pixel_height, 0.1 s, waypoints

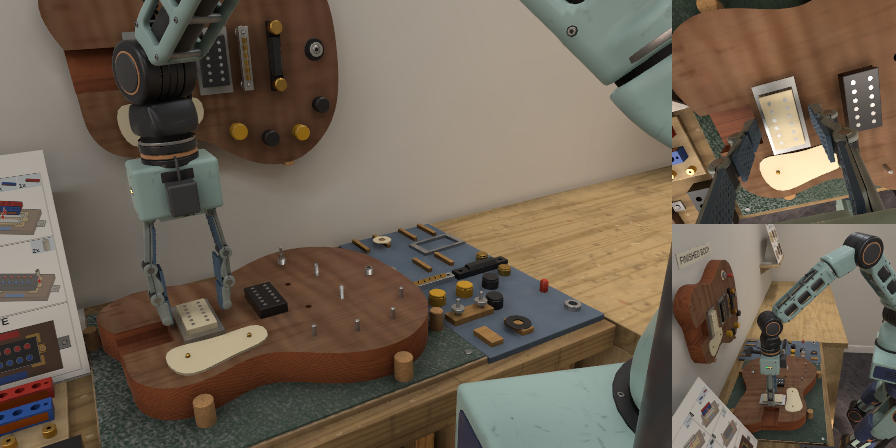R -195 324 601, 0 100 0, 89 -1 45, 61. Base. Camera 412, -2 36 93, 100 5 0

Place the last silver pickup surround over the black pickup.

R214277105499500501540 B501500500
